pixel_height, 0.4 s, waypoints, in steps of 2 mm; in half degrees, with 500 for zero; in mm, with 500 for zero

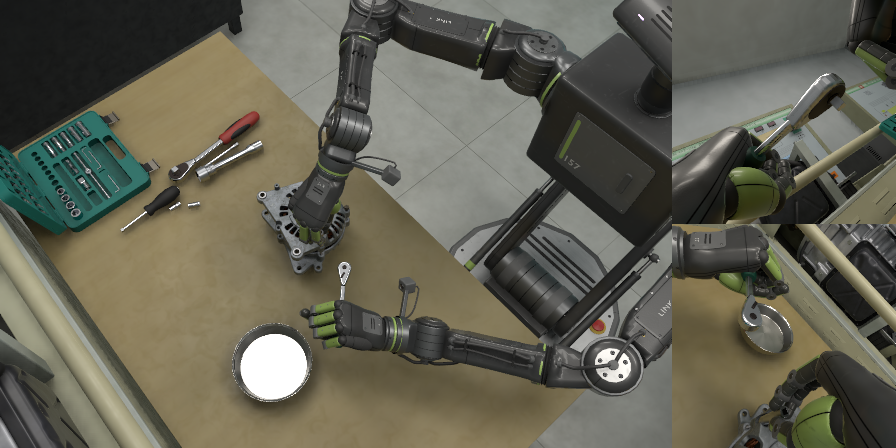R -37 1069 558, -2 100 0, -58 -1 -81, 3, tips 15 38 123, 24 56 125, 7 56 124, -10 41 58, -21 41 52. L -66 1055 372, -94 34 -4, 34 94 -7, 0, tips 26 -67 106, 21 -44 62, 5 -40 64, -10 -36 59, -18 -33 50. Camera 1968, -1 88 47, 100 1 0

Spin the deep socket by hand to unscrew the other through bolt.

R319231449500422500497t501507497i499495498m500497498r499501498l500501499 L302323457500500500500t501483485i499505500m500500499r499498498l502497499
